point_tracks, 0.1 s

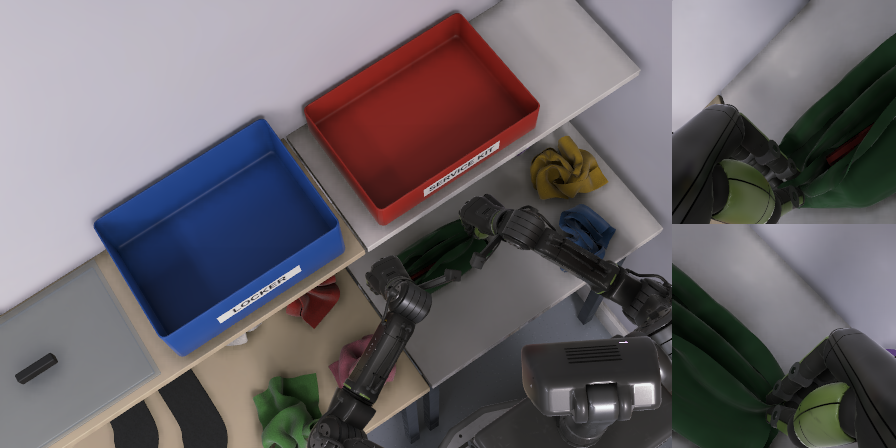R 294 17 2014, 9 35 93, -65 -69 32, 0, tips 15 40 124, 21 52 126, 4 48 126, -13 47 122, -27 49 110. L 126 129 1988, 10 38 92, 43 82 -39, 0, tips 15 -35 125, 22 -50 125, 3 -48 126, -13 -47 122, -28 -49 110. Base. Camera 1932, -10 -37 -92
0: (476.4, 210.3, 1.902)
1: (476.7, 234.1, 2.010)
2: (470.1, 227.6, 2.017)
3: (0.015, 0.040, 0.124)
4: (0.021, 0.052, 0.126)
5: (0.004, 0.048, 0.126)
6: (-0.013, 0.047, 0.122)
7: (-0.027, 0.049, 0.110)
10: (392.8, 264.9, 1.877)
11: (397.3, 288.5, 1.984)
12: (393.0, 280.5, 1.991)
13: (0.015, -0.035, 0.125)
14: (0.022, -0.050, 0.125)
15: (0.003, -0.048, 0.126)
16: (-0.013, -0.047, 0.122)
17: (-0.028, -0.049, 0.110)
base: (0.000, 0.000, 0.000)

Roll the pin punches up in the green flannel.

0: (476.6, 210.2, 1.901)
1: (476.9, 234.0, 2.010)
2: (470.3, 227.6, 2.016)
3: (0.020, 0.073, 0.107)
4: (0.019, 0.031, 0.116)
5: (0.005, 0.037, 0.120)
10: (392.7, 265.0, 1.875)
11: (397.3, 288.3, 1.982)
12: (393.0, 280.2, 1.989)
13: (0.020, -0.072, 0.107)
14: (0.019, -0.030, 0.116)
15: (0.005, -0.038, 0.120)
